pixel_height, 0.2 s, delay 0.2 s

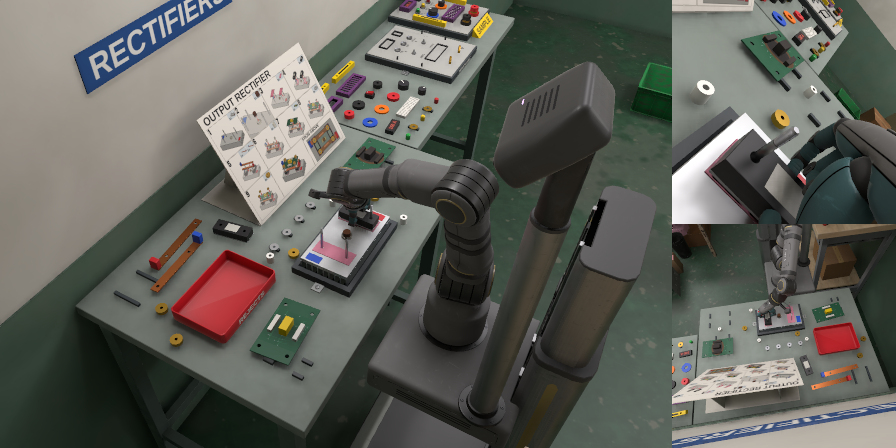R 57 975 995, 0 100 0, 48 0 88, 18, tips 14 18 91, 14 59 92, 6 38 53. Base. Camera 1032, 0 71 71, 100 0 0

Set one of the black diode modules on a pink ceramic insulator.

R358216056500500500497t499500500i500499500m500500500 B500500500
